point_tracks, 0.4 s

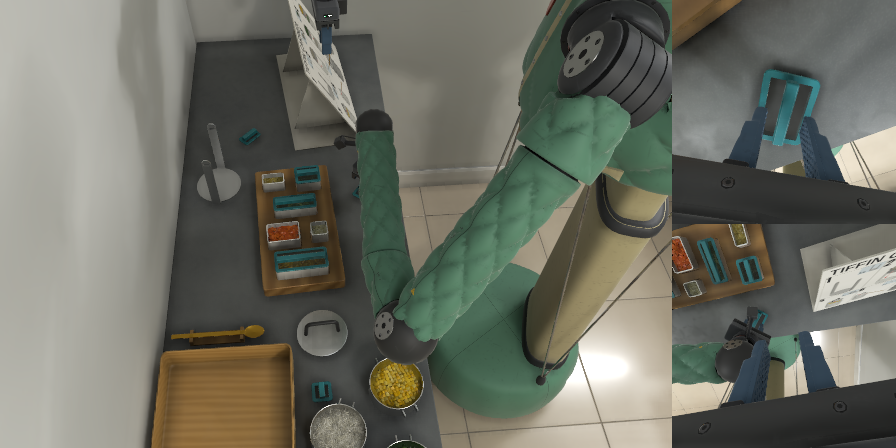R -23 -394 1301, 1 59 81, -14 -80 58, 30. L 89 -95 1531, 1 59 81, 57 -67 48, 34. Base. Camera 2017, -1 -59 -81
0: (323.2, -7.6, 1.204)
1: (325.9, 49.2, 1.287)
2: (323.0, 35.0, 1.316)
10: (371.6, 153.8, 1.434)
11: (375.4, 179.2, 1.544)
12: (364.1, 192.6, 1.518)
base: (0.000, 0.000, 0.000)

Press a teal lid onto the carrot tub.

0: (323.3, -7.7, 1.204)
1: (326.0, 49.1, 1.286)
2: (323.1, 34.9, 1.316)
10: (371.5, 158.2, 1.446)
11: (375.2, 183.0, 1.556)
12: (364.0, 196.4, 1.530)
